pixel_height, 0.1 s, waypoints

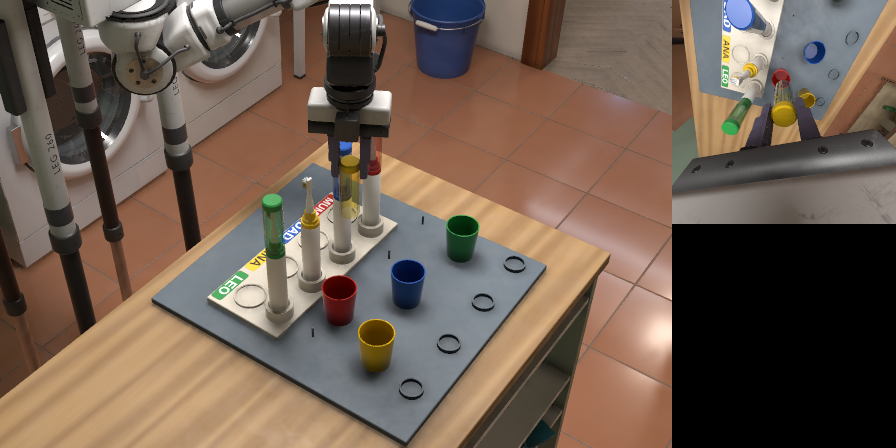R 15 852 1094, 0 100 -1, 99 0 -12, 30. Base. Camera 1151, 0 66 75, 100 1 0

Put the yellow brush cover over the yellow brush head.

R316128349500500501497 B501500500
